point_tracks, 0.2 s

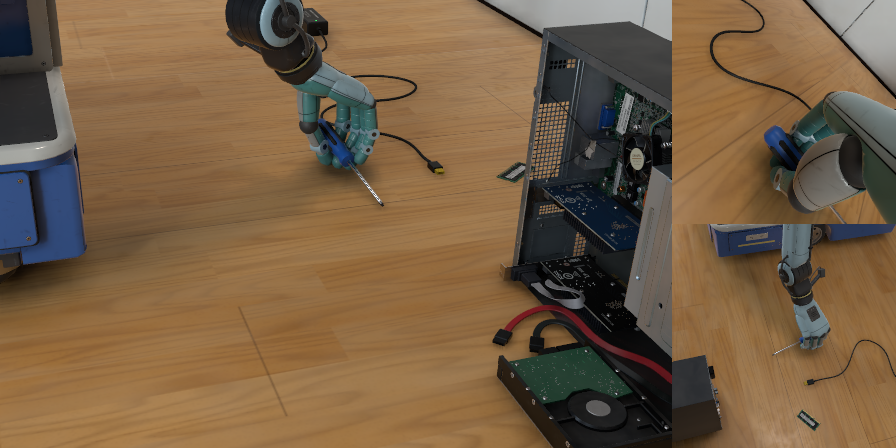R -10 -98 1355, -3 88 47, 78 -28 56, 0, tips 19 54 144, 25 66 148, 5 62 147, -14 66 143, -33 69 130. Camera 573, 3 -88 -47
0: (330.2, 75.3, 1.299)
1: (322.7, 156.6, 1.350)
2: (333.6, 153.4, 1.361)
3: (0.019, 0.054, 0.144)
4: (0.025, 0.066, 0.148)
5: (0.005, 0.062, 0.147)
6: (-0.014, 0.066, 0.143)
7: (-0.033, 0.069, 0.130)

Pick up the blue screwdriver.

0: (330.2, 75.1, 1.298)
1: (322.7, 156.5, 1.349)
2: (333.6, 153.2, 1.361)
3: (0.020, 0.068, 0.138)
4: (0.024, 0.055, 0.144)
5: (0.005, 0.060, 0.146)
7: (-0.032, 0.069, 0.130)
